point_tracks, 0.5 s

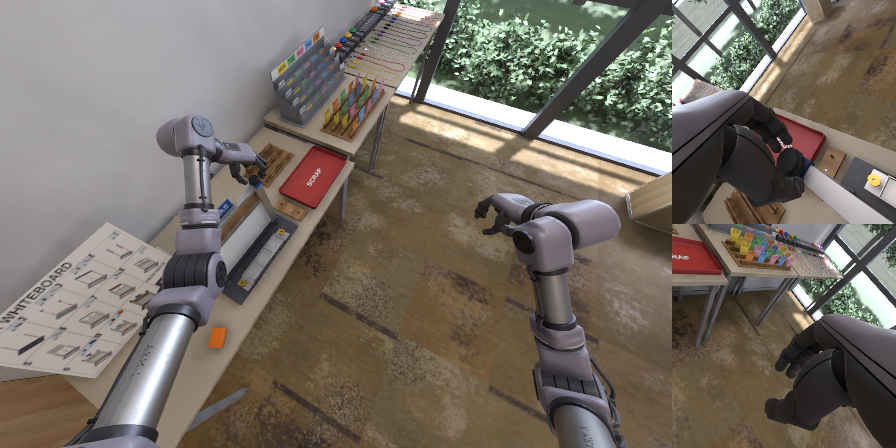R 399 -3 605, 0 45 89, 0 -89 45, 33, tips 15 23 124, 23 70 125, 5 71 125, -11 40 66, -27 37 59. L -264 -147 710, 0 45 89, -85 47 -24, 39, tips 15 -20 124, 23 -74 125, 5 -73 125, -11 -40 66, -27 -38 60. Base. Head 0 63. Camera 885, 0 -45 -89
0: (514.6, 197.0, 0.498)
1: (485.9, 230.6, 0.593)
2: (480.0, 213.2, 0.617)
3: (0.015, 0.023, 0.124)
4: (0.023, 0.070, 0.125)
5: (0.005, 0.071, 0.125)
6: (-0.011, 0.040, 0.066)
7: (-0.027, 0.037, 0.059)
10: (237.1, 148.4, 0.603)
11: (243.0, 180.7, 0.703)
12: (260.3, 172.9, 0.717)
13: (0.015, -0.020, 0.124)
14: (0.023, -0.074, 0.125)
15: (0.005, -0.073, 0.125)
16: (-0.011, -0.040, 0.066)
17: (-0.027, -0.038, 0.060)
base: (0.000, 0.000, 0.000)
head: (0.000, 1.100)

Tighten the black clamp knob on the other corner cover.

0: (514.8, 197.3, 0.498)
1: (486.0, 230.9, 0.593)
2: (480.1, 213.4, 0.617)
3: (0.015, 0.022, 0.124)
4: (0.023, 0.071, 0.125)
7: (-0.027, 0.038, 0.059)
10: (237.1, 148.2, 0.603)
11: (247.9, 183.5, 0.698)
12: (255.7, 169.9, 0.722)
13: (0.015, -0.021, 0.124)
14: (0.023, -0.073, 0.125)
15: (0.005, -0.072, 0.125)
16: (-0.011, -0.040, 0.065)
17: (-0.027, -0.037, 0.060)
